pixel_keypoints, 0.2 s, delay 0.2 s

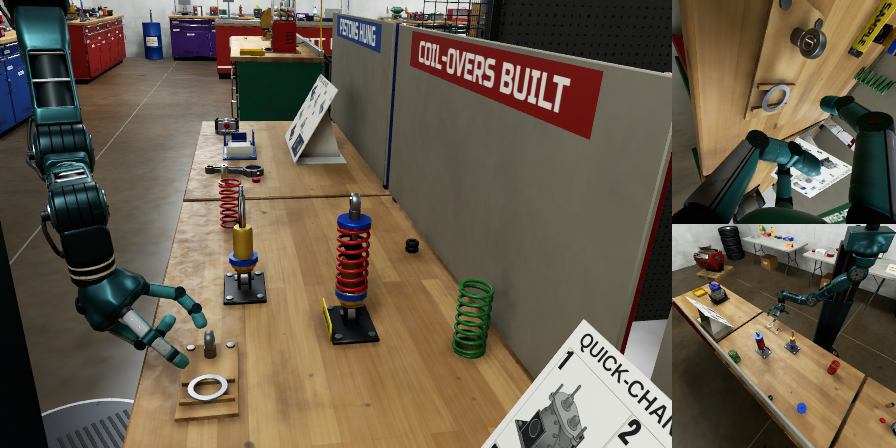R -233 183 820, 68 69 25, 73 -62 -28, 78, tips 0 30 107, 48 28 153, -48 28 153. Base. Camera 566, 3 -93 -38

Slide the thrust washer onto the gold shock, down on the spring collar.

R279633514320740514364683513t500500500i500500500m500500500 B500500500
